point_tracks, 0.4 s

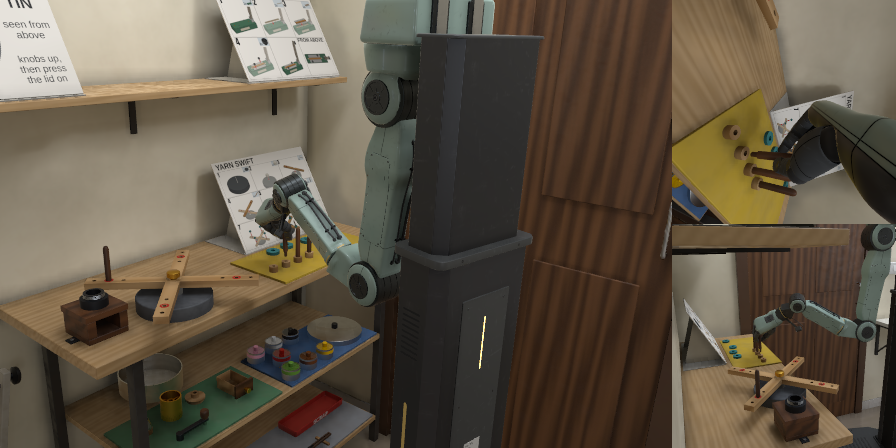R -150 32 1784, 34 53 77, -85 -18 50, 0, tips 20 43 148, 21 70 150, 8 53 77, -14 51 68. Base. Camera 1504, 2 -95 -30
0: (265.3, 211.2, 1.691)
1: (285.9, 234.8, 1.779)
2: (280.2, 233.5, 1.788)
3: (0.020, 0.043, 0.148)
4: (0.021, 0.070, 0.150)
5: (0.008, 0.053, 0.077)
6: (-0.014, 0.051, 0.068)
base: (0.000, 0.000, 0.000)

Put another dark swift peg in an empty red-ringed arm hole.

0: (256.1, 204.5, 1.628)
1: (274.7, 228.7, 1.721)
2: (268.4, 227.7, 1.729)
3: (0.022, 0.061, 0.142)
4: (0.025, 0.050, 0.143)
